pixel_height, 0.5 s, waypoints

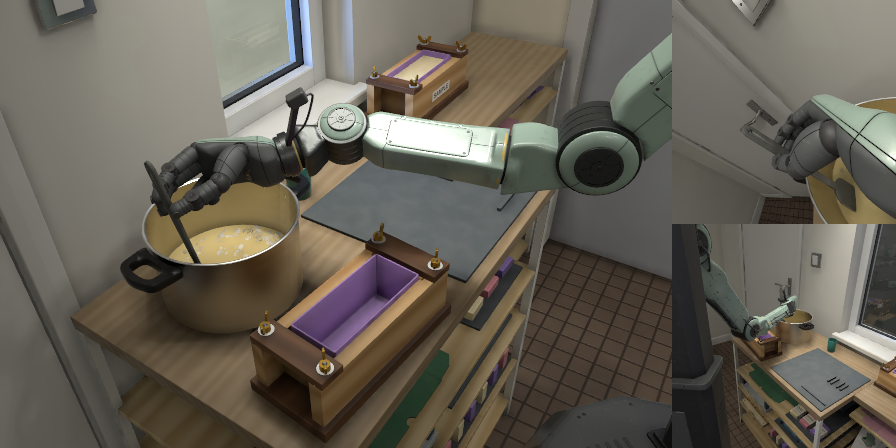R -241 465 682, -58 20 -79, -80 7 60, 13, tips 20 38 149, 30 70 150, 8 70 149, -13 51 67. Base. Camera 703, -3 60 80, 100 4 0

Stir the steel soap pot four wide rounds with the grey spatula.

R221182231511499488487t502519494i498489496m499492496r500499500 B500500500
